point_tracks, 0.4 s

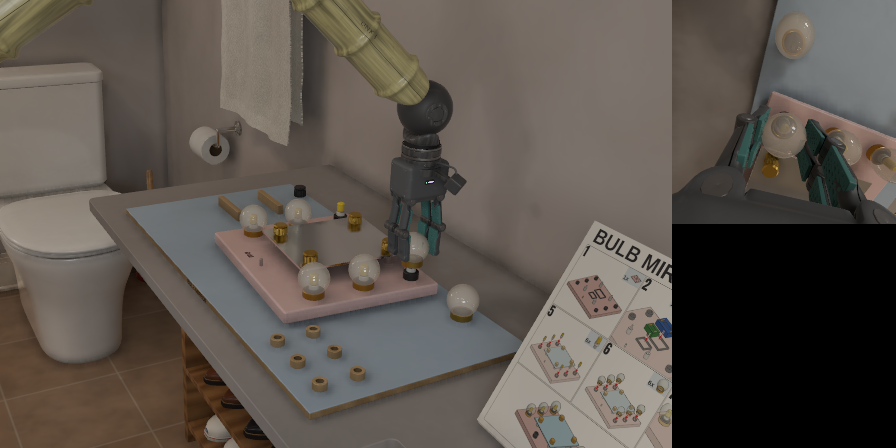R 129 33 1397, -4 93 38, -86 16 -48, 47. Camera 652, 4 -92 -38
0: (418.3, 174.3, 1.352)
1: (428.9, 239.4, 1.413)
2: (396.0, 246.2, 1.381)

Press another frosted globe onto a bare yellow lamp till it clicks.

0: (415.9, 182.4, 1.358)
1: (425.9, 247.3, 1.417)
2: (396.8, 253.8, 1.389)
